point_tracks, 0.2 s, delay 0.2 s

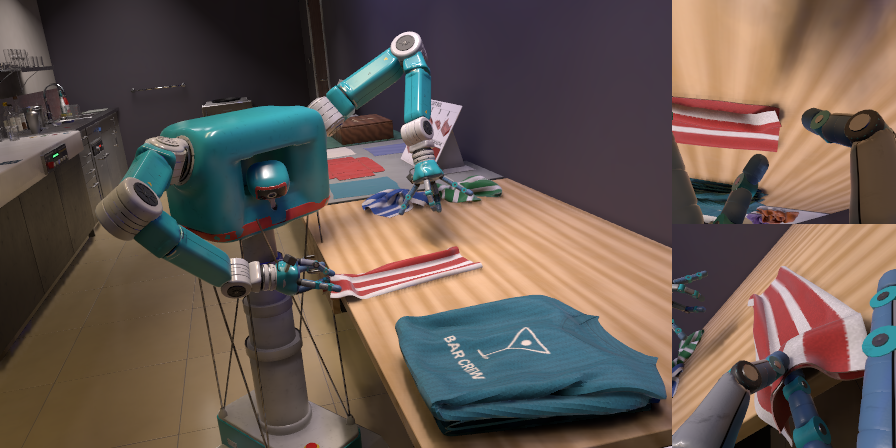R -16 119 1388, 96 0 27, -7 97 25, 0, tips 0 -4 125, 83 0 119, 0 7 128, -76 0 122. L 269 -45 1622, 22 97 -14, 38 4 92, 39, tips 0 26 123, 96 0 108, 0 -26 123, -96 0 108. Base. Camera 1357, -11 -95 -29
0: (276.4, 276.2, 1.356)
1: (328.3, 270.7, 1.386)
2: (327.8, 278.9, 1.391)
3: (0.000, -0.004, 0.125)
4: (0.083, 0.000, 0.119)
5: (0.000, 0.007, 0.128)
6: (-0.076, 0.000, 0.122)
10: (424.4, 163.8, 1.639)
11: (437.7, 207.1, 1.650)
12: (432.7, 205.6, 1.595)
13: (0.000, 0.026, 0.123)
14: (0.096, 0.000, 0.108)
15: (0.000, -0.026, 0.123)
16: (-0.096, 0.000, 0.108)
base: (0.000, 0.000, 0.000)

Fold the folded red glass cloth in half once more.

0: (281.1, 255.4, 1.345)
1: (332.7, 259.4, 1.380)
2: (330.6, 267.6, 1.384)
3: (0.000, 0.029, 0.095)
4: (0.085, 0.000, 0.117)
5: (0.000, -0.044, 0.079)
10: (424.5, 163.8, 1.639)
11: (437.7, 207.1, 1.650)
12: (432.7, 205.6, 1.595)
16: (-0.097, 0.000, 0.108)
